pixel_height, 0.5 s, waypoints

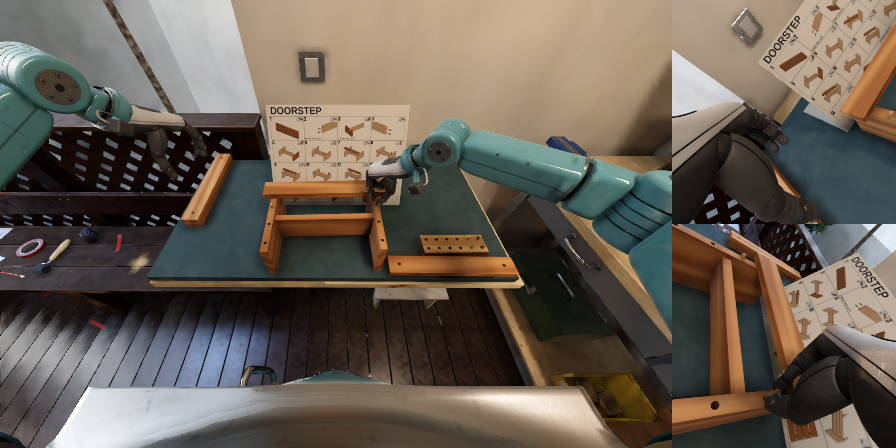R 109 422 423, -1 100 0, -77 0 64, 0, tips 15 35 124, 16 57 126, 7 44 64. L -333 306 421, 0 100 0, -32 0 -95, 72, tips 15 -3 124, 21 -90 125, 4 -90 125. Base. Head 0 52. Camera 582, 0 78 62, 100 0 0

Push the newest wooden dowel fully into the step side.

R376197161500500499506t500496500i499506500m500499506 L187161276500501499499t500500500i500500500m500501500 B500499500 E500499
